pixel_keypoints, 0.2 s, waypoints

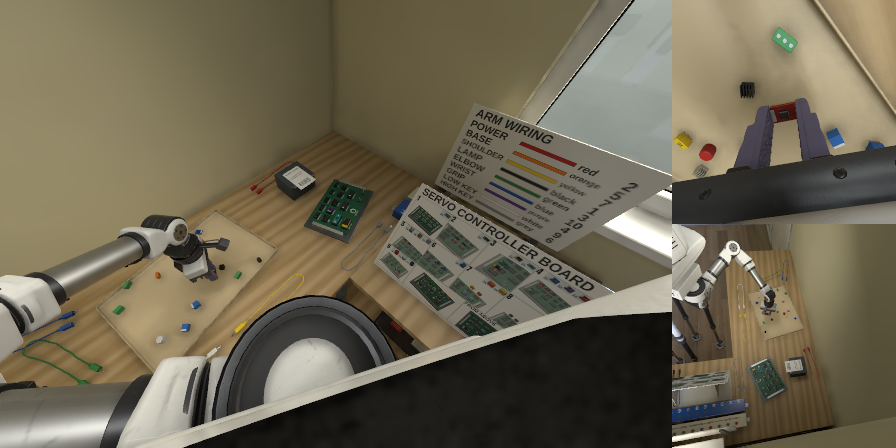R -366 144 662, 0 58 82, 45 73 -52, 23. Base. Head -15 55. Camera 689, 0 -57 -82

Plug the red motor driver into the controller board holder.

R376525527392552512395559534
